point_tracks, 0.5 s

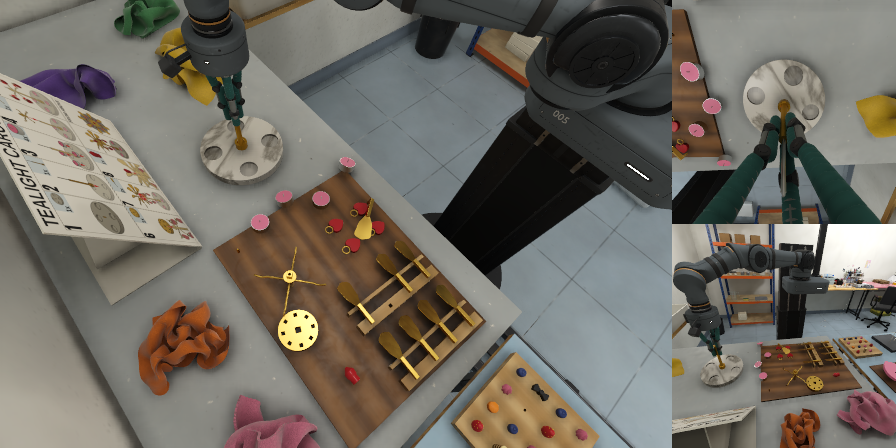R -213 -228 746, -8 46 89, -98 -19 1, 11. Base. Camera 700, 8 -45 -89
0: (221.7, 65.8, 0.640)
1: (240.6, 115.7, 0.746)
2: (226.3, 113.0, 0.746)
base: (0.000, 0.000, 0.000)

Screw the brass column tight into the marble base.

0: (221.4, 65.1, 0.639)
1: (234.1, 117.3, 0.741)
2: (232.1, 110.3, 0.750)
